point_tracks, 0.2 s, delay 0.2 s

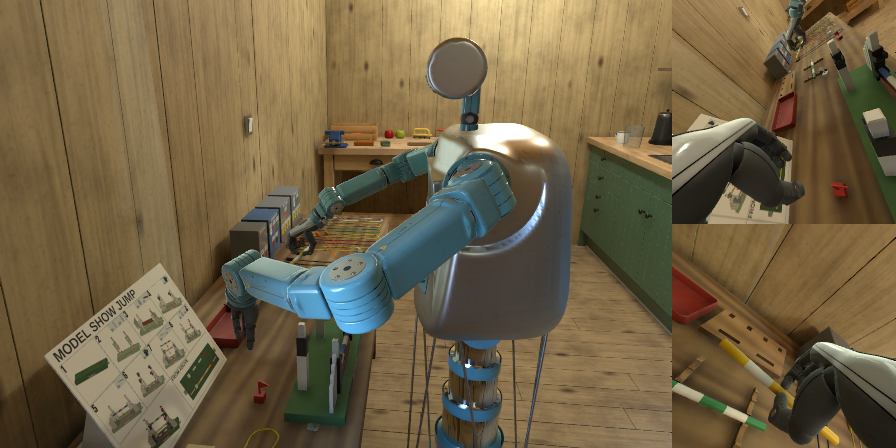R -115 107 1691, 1 95 31, -94 -10 34, 1, tips 18 34 106, 19 56 108, 6 44 63. L -194 246 1104, 1 95 30, 41 27 -87, 33, tips 16 -23 125, 21 -70 126, 4 -70 126. Base. Camera 725, -1 -95 -30
0: (299.0, 220.8, 1.654)
1: (303.2, 255.7, 1.687)
2: (297.3, 254.9, 1.694)
3: (0.018, 0.034, 0.106)
4: (0.019, 0.056, 0.108)
5: (0.006, 0.044, 0.063)
10: (241.8, 285.7, 1.069)
11: (248.8, 342.3, 1.081)
12: (242.6, 331.0, 1.128)
13: (0.016, -0.023, 0.125)
14: (0.021, -0.070, 0.126)
15: (0.004, -0.070, 0.126)
base: (0.000, 0.000, 0.000)

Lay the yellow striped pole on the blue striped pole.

0: (299.4, 202.4, 1.619)
1: (303.8, 238.0, 1.656)
2: (297.6, 238.2, 1.655)
3: (0.018, 0.041, 0.103)
4: (0.020, 0.050, 0.104)
5: (0.006, 0.045, 0.063)
10: (241.9, 285.7, 1.069)
11: (248.8, 342.3, 1.082)
12: (242.7, 331.0, 1.128)
